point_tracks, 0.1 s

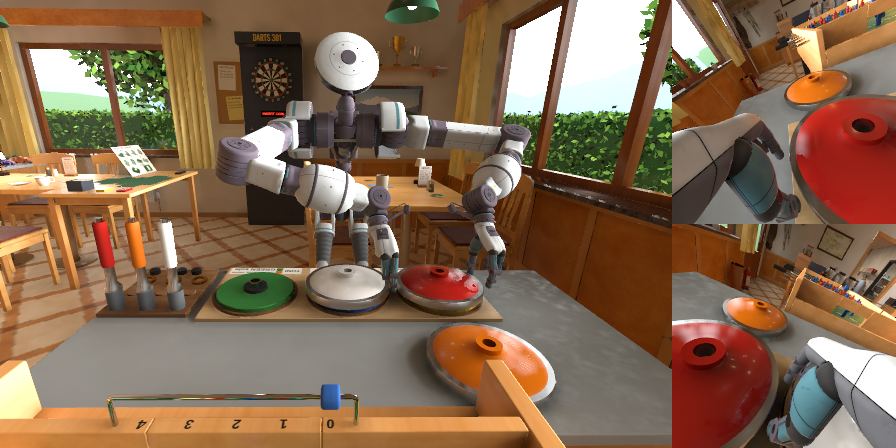R 170 170 978, 15 95 27, -8 29 -95, 41, tips 21 16 153, 22 100 155, 9 54 93. L 452 164 1006, -15 96 25, -27 -29 92, 41, tips 21 -16 153, 22 -100 155, 8 -54 93. Base. Camera 505, 1 -96 -29
0: (386.7, 241.9, 0.945)
1: (389.8, 274.2, 1.007)
2: (391.6, 283.3, 0.949)
3: (0.021, 0.016, 0.153)
4: (0.022, 0.100, 0.155)
5: (0.009, 0.054, 0.093)
10: (489.4, 239.1, 0.975)
11: (472.5, 271.0, 1.034)
12: (485.9, 279.5, 0.977)
13: (0.021, -0.016, 0.153)
14: (0.022, -0.100, 0.155)
15: (0.008, -0.054, 0.093)
base: (0.000, 0.000, 0.000)

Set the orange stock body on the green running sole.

0: (387.2, 235.7, 0.938)
1: (390.3, 268.6, 1.000)
2: (392.2, 277.4, 0.941)
3: (0.022, 0.015, 0.153)
4: (0.021, 0.100, 0.155)
10: (495.3, 233.7, 0.965)
11: (478.2, 266.1, 1.025)
12: (491.1, 274.5, 0.968)
13: (0.022, -0.015, 0.153)
14: (0.021, -0.100, 0.155)
